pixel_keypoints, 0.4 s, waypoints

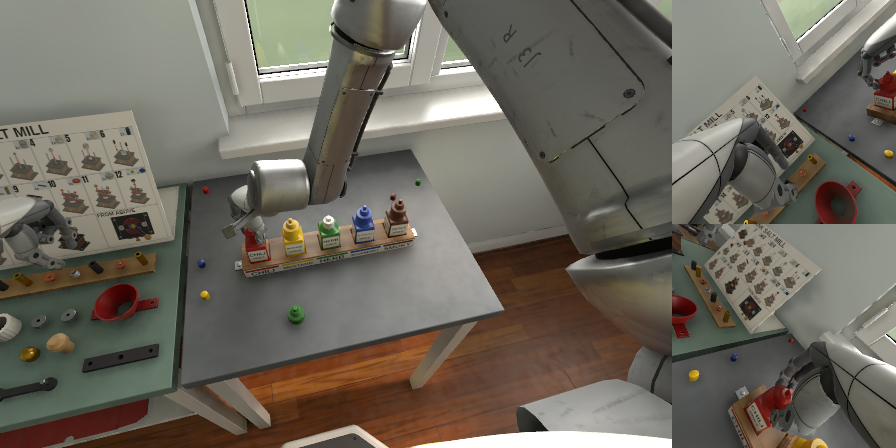R -171 19 686, -1 64 77, -64 -60 48, 27, tips 15 29 134, 26 72 135, 6 71 135, -11 47 60. L -461 47 558, 0 63 78, 2 78 -63, 13, tips 15 -30 134, 17 -71 135, 7 -47 81, -11 -44 72. Base. Head -13 51. Camera 657, 0 -63 -78

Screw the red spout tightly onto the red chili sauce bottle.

R405453498415522502420505498t500520495i498489497m500492496r500500500 L173470499221555496233527502t500500500i500500500m500500500r500500500 B500500500
